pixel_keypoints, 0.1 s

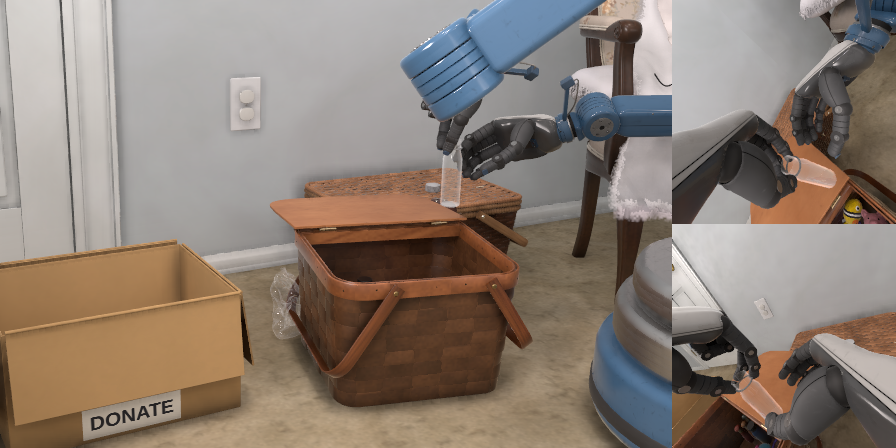R 297 -131 1900, -75 59 -30, -53 -26 81, 62, tips 22 25 177, 30 109 178, 6 108 178, -18 109 173, -39 111 155. L 233 -169 1848, -25 89 37, -3 37 -93, 9, tips 22 -48 176, 34 -91 178, 8 -67 176, -14 -61 80, -31 -59 72. Camera 807, 3 -95 -30

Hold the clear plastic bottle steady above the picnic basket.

R668370495640419495617407492t500503499i500498500m500499500r500498500l500498500 L628296500611380502610376498t505484495i497517494m500501499r500500500l501500501
